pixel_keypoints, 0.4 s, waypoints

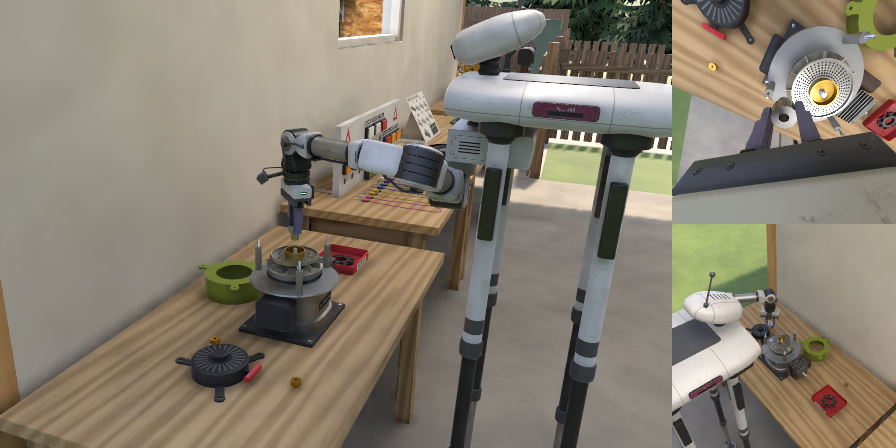R -106 8 1584, -4 94 33, -38 -32 87, 31. Base. Camera 850, 3 -94 -33

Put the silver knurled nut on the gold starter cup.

R459436535466502546452499524
